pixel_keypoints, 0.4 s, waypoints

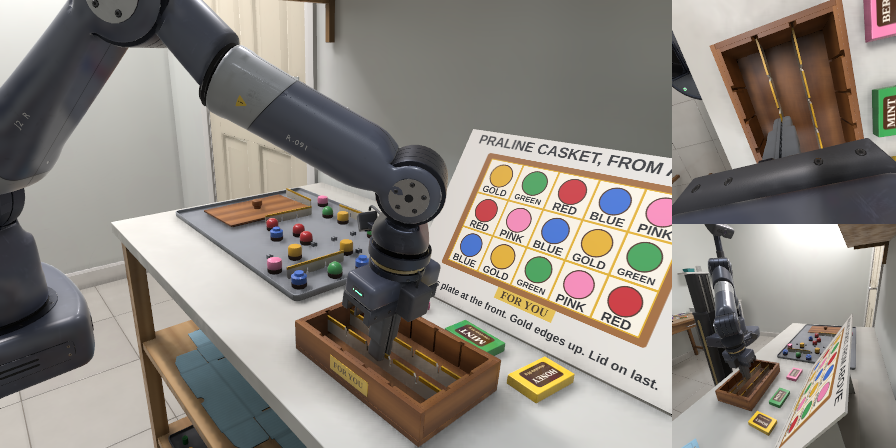R 56 155 596, -11 88 46, 78 -21 59, 1. Base. Camera 393, 1 -94 -34

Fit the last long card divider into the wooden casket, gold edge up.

R558577508537698509547691505 B500500500
